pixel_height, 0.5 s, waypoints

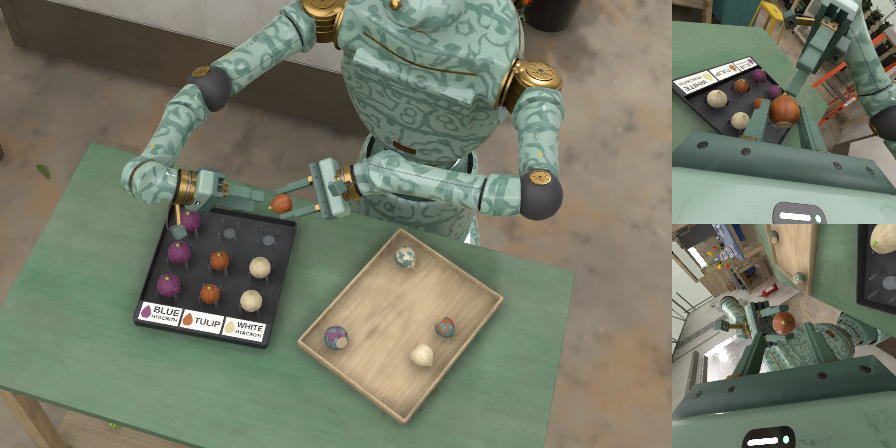R -109 1513 989, 93 36 3, -35 90 24, 54. L -48 1531 997, -92 39 -11, -26 -36 90, 39. Base. Camera 1739, 3 85 53, 100 -3 0

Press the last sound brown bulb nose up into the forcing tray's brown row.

R259201220500502498500 L283203208500500500494 B500500500
